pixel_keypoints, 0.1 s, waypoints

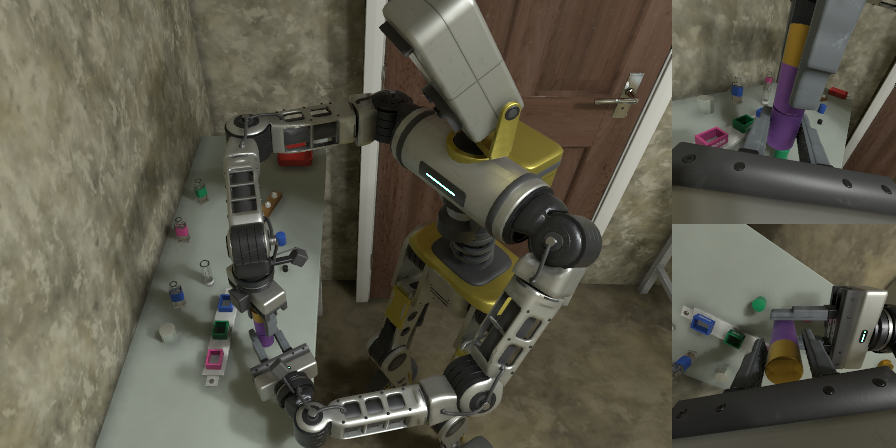R -137 179 988, 0 71 71, 67 52 -53, 43. L -139 208 1026, -48 -62 62, 88 -34 33, 30. Base. Camera 969, -1 -71 -71

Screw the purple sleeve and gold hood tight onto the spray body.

R419581501410638488442646514 L447738496432658494422663505 B500500500
